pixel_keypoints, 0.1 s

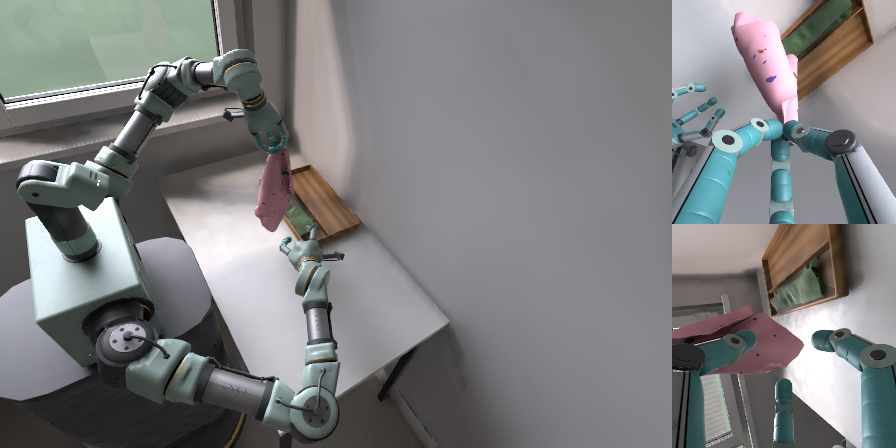R -101 46 1073, -20 -39 90, -51 82 24, 58, tips 0 -37 147, 32 18 146, -32 18 147. L -166 -214 1001, 19 52 83, -37 -75 55, 2, tips 0 7 146, 8 -5 147, -6 -8 146. Base. Camera 1788, 11 -67 -73

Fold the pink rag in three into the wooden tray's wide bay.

R470549502471506503460534501t500501500i499500500m501500500 L423333500t500486493i482510489m514512490 B500500500
